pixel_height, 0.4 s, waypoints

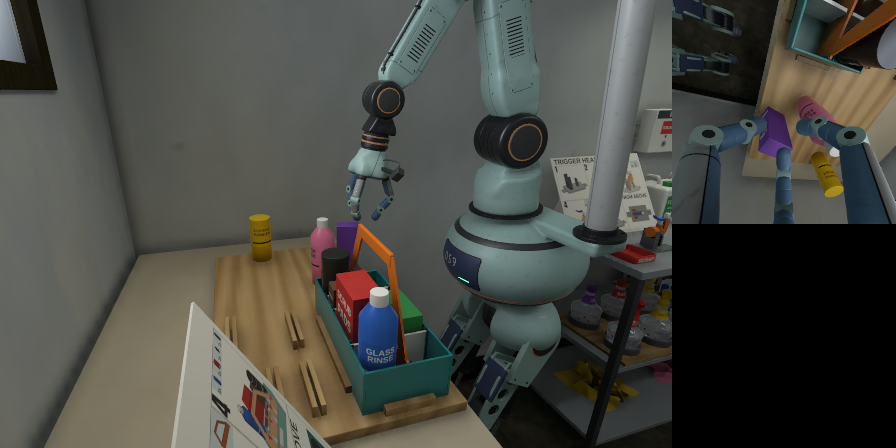R 58 264 820, -16 99 0, -99 -16 -5, 38, tips 0 -31 145, 22 12 144, -22 12 144. Base. Camera 455, 0 33 94, 100 0 0

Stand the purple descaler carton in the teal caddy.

R351208184500511502514t500497501i508505502m492505502 B500500500
